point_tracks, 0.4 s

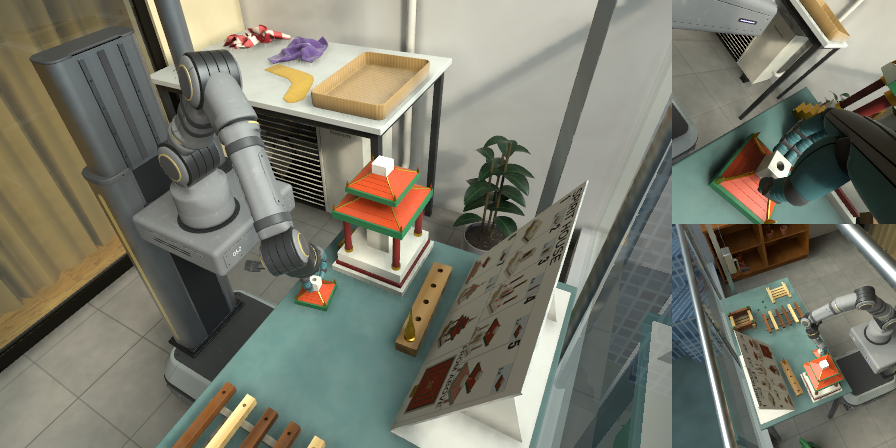R -45 115 883, 7 75 66, 33 -64 69, 25, tips 13 20 104, 18 58 105, 3 58 105. Camera 708, -8 -75 -66
0: (306.4, 236.7, 0.804)
1: (308.8, 287.9, 0.867)
2: (317.0, 271.7, 0.898)
3: (0.013, 0.020, 0.104)
4: (0.018, 0.058, 0.105)
5: (0.003, 0.058, 0.105)

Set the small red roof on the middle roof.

0: (306.6, 238.3, 0.807)
1: (311.0, 285.4, 0.877)
2: (315.4, 276.8, 0.894)
3: (0.013, 0.025, 0.104)
4: (0.018, 0.052, 0.105)
5: (0.003, 0.053, 0.105)
